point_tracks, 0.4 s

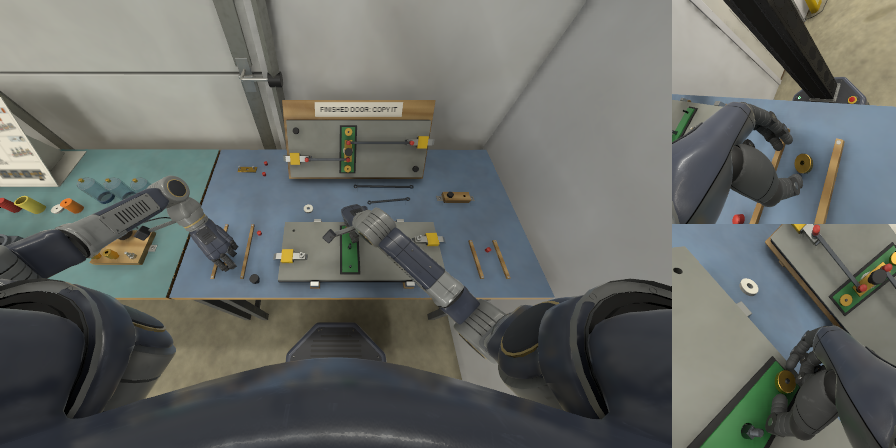R 43 20 736, 1 50 87, -28 -83 48, 20, tips 16 22 106, 17 70 108, 6 43 70, -10 41 60, -22 40 55. L -334 106 683, 0 50 87, -70 -62 35, 37, tips 15 -21 124, 24 -73 125, 7 -73 125, -10 -40 66, -21 -39 60. Base. Head 0 60. Camera 692, 0 -50 -87
0: (350.2, 208.7, 0.632)
1: (350.2, 234.4, 0.726)
2: (346.4, 224.0, 0.745)
3: (0.016, 0.022, 0.106)
4: (0.017, 0.070, 0.108)
5: (0.006, 0.043, 0.070)
6: (-0.010, 0.041, 0.060)
7: (-0.022, 0.040, 0.055)
10: (203.4, 241.3, 0.579)
11: (218.4, 252.0, 0.693)
12: (228.6, 264.9, 0.673)
13: (0.015, -0.021, 0.124)
14: (0.024, -0.073, 0.125)
15: (0.007, -0.073, 0.125)
16: (-0.010, -0.040, 0.066)
17: (-0.021, -0.039, 0.060)
base: (0.000, 0.000, 0.000)
head: (0.001, 1.049)

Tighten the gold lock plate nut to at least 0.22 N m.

0: (350.6, 208.4, 0.634)
1: (353.8, 231.5, 0.734)
2: (343.3, 226.6, 0.743)
3: (0.017, 0.024, 0.106)
4: (0.016, 0.070, 0.108)
5: (0.007, 0.044, 0.074)
6: (-0.010, 0.040, 0.064)
7: (-0.021, 0.040, 0.058)
10: (203.8, 241.0, 0.580)
11: (218.7, 251.9, 0.694)
12: (228.8, 264.6, 0.674)
15: (0.007, -0.073, 0.126)
17: (-0.021, -0.039, 0.059)
head: (0.002, 1.047)
